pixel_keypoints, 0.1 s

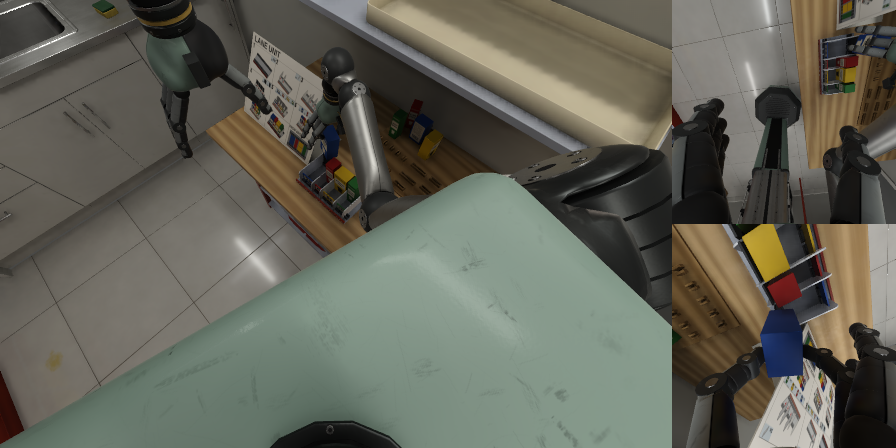R -19 -288 796, -10 31 95, -91 35 -21, 36, tips 0 -28 145, 23 79 145, 0 25 146, -23 81 144. L -189 -171 422, 0 41 91, 86 -47 21, 126, tips 0 76 145, 23 -74 147, 0 -74 147, -23 -74 147. Base. Head -31 66. Camera 820, 0 -40 -91

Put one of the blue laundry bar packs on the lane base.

R487322506492364501482372501t500519494i500500500m500472489r500500500 B500500500
